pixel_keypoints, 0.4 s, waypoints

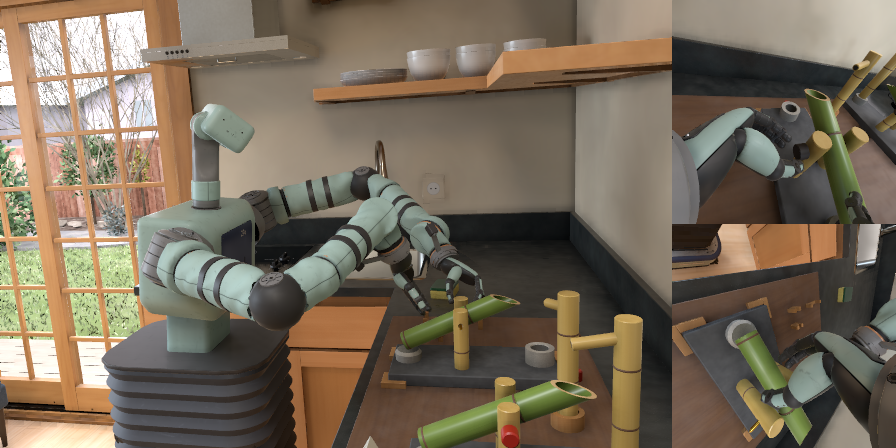R 172 166 1173, 50 81 -31, 19 25 95, 45, tips 12 11 104, 18 68 106, 3 68 105. L 265 163 1240, -27 70 -66, -96 -22 16, 29, tips 13 -18 105, 18 -60 105, 4 -60 106. Base. Camera 538, -6 -98 -18

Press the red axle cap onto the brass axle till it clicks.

R545546464586613466579626471t500500500i500500500m500500500 L635547509616604509641614510t500499500i500500500m500500500 B500500500
